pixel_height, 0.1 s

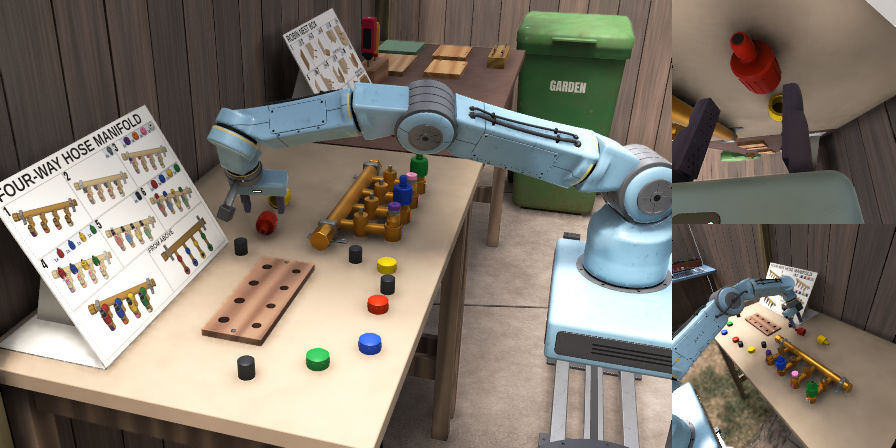R -167 595 1311, 3 90 43, -100 -1 9, 54. Camera 662, 0 44 90, 100 0 0

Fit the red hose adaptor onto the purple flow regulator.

R250205067500500500500
